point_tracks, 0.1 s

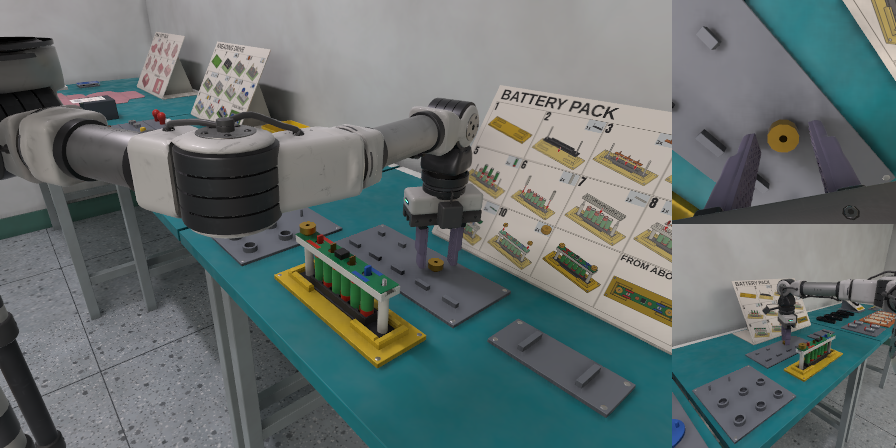R 166 56 743, 2 89 45, 99 -7 11, 42. Base. Camera 409, -1 -89 -45
0: (442.5, 189.6, 0.689)
1: (417.5, 258.7, 0.740)
2: (454.1, 255.6, 0.747)
base: (0.000, 0.000, 0.000)

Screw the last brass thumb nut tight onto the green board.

0: (442.2, 190.9, 0.690)
1: (424.4, 259.3, 0.742)
2: (446.9, 257.3, 0.746)
